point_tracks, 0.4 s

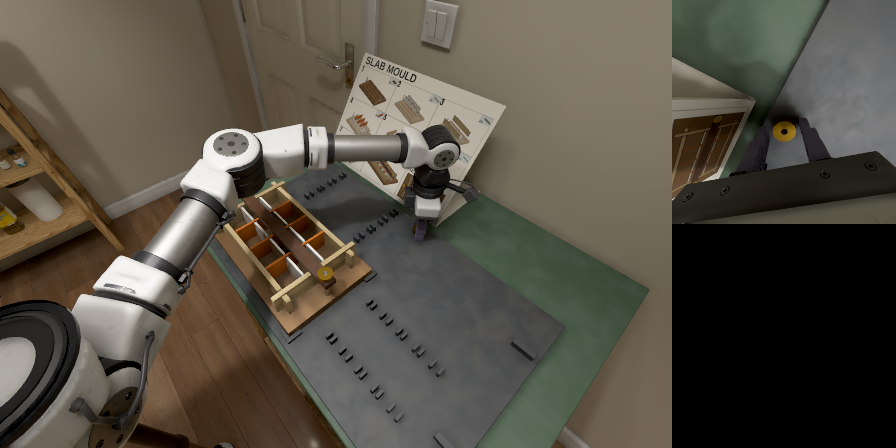R 197 9 746, 4 67 74, -14 74 -66, 42. Base. Camera 596, -4 -67 -74
0: (426.9, 188.9, 0.658)
1: (417.4, 217.4, 0.767)
2: (418.3, 236.8, 0.726)
base: (0.000, 0.000, 0.000)

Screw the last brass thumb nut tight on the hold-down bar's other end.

0: (426.9, 189.1, 0.658)
1: (417.8, 223.5, 0.754)
2: (418.1, 230.4, 0.740)
